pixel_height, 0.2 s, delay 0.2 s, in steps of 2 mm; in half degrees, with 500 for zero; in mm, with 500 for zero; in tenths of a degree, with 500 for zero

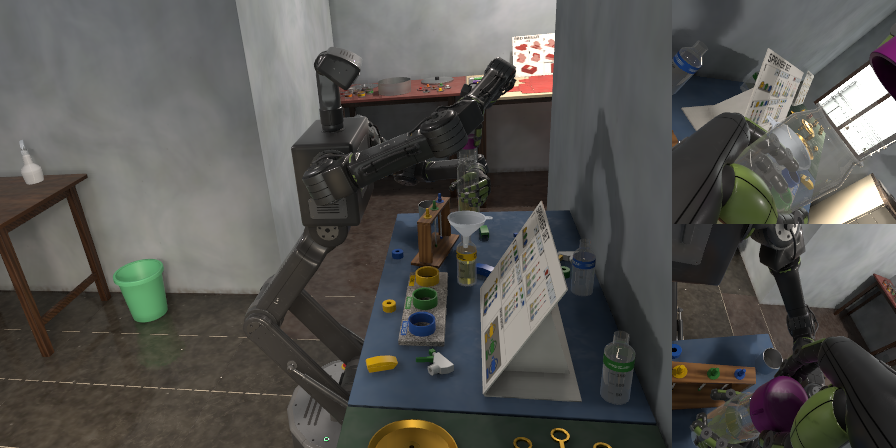R 324 479 1544, 0 100 0, -53 0 85, 47, tips 15 15 124, 24 76 125, 7 78 125, -10 43 56, -22 42 51. L 297 619 1516, -79 4 -61, -61 -3 79, 27, tips 14 -13 123, 23 -62 128, 4 -48 124, -12 -55 121, -26 -73 109. Base. Camera 1642, -5 41 91, 99 11 0

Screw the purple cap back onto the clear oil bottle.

R467137586500500500485t505543486i498479495m499480494r500500500l500500500 L461190512500500500486t504467494i496529490m500506497r500502499l500501500 B500500500
